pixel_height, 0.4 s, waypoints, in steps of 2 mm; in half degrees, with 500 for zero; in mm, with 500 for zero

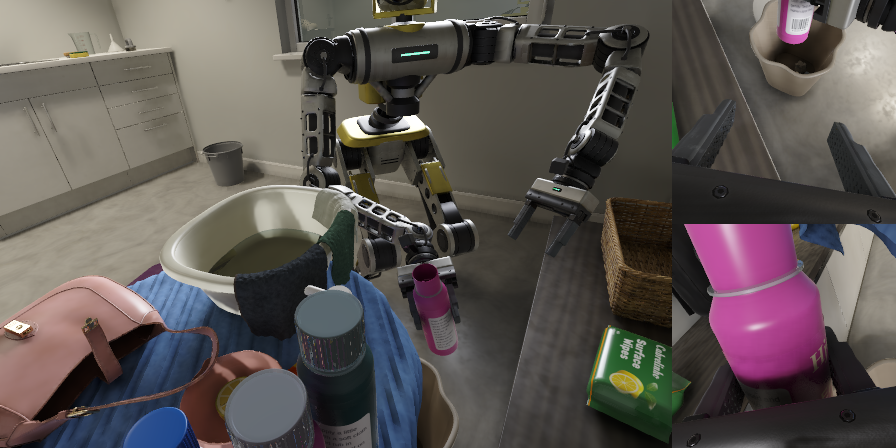R 144 487 490, -2 21 -98, -97 23 6, 58. L 361 415 613, -56 77 -32, -38 11 92, 80. Camera 980, -4 49 87, 100 8 0

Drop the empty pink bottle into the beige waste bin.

R414350203496485525493 L532240283
